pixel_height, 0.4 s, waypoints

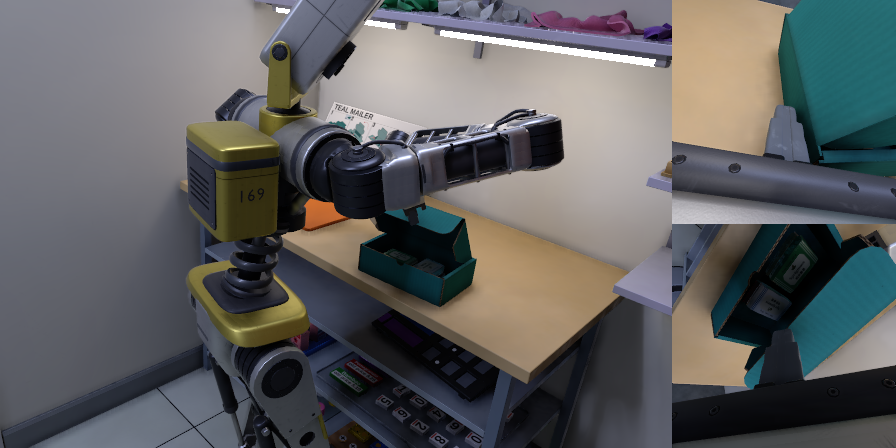R 211 477 1154, 33 86 39, -26 -32 91, 0. L 252 613 1327, 57 42 -71, -78 0 -63, 0. Base. Camera 660, 3 40 92, 100 -8 0

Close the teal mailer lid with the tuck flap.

R409236139493500505500 L412240047 B500500500
